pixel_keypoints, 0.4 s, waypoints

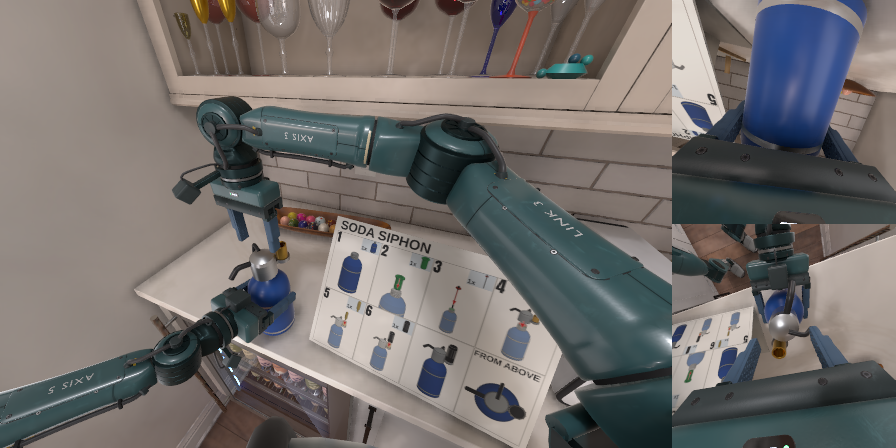R -151 29 432, 1 83 56, -90 -24 37, 69. L -145 152 526, 52 -29 80, -85 -30 44, 90. Base. Camera 527, 0 -83 -56

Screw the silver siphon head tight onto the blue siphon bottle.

R414473574447554587407545539 L392643499424582494453608507 B500500500
